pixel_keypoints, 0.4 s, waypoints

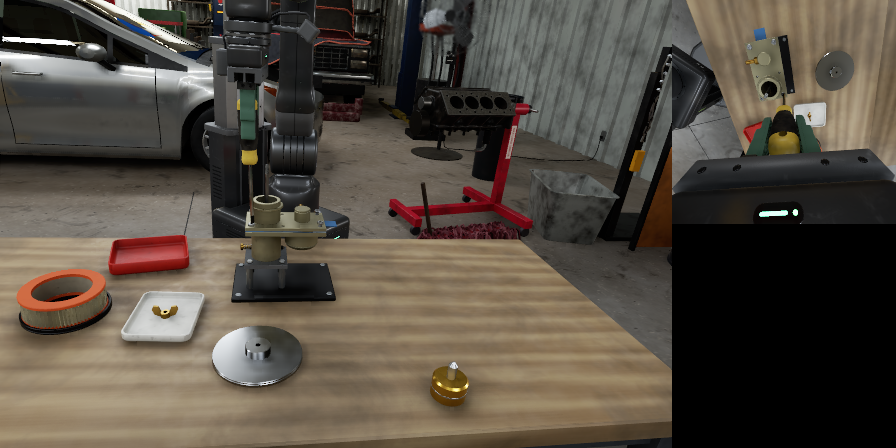R -133 -147 710, -6 92 38, 5 38 -92, 32. Base. Camera 439, 7 -92 -39

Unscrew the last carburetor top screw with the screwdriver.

R415239503404359485424366524 B500500500
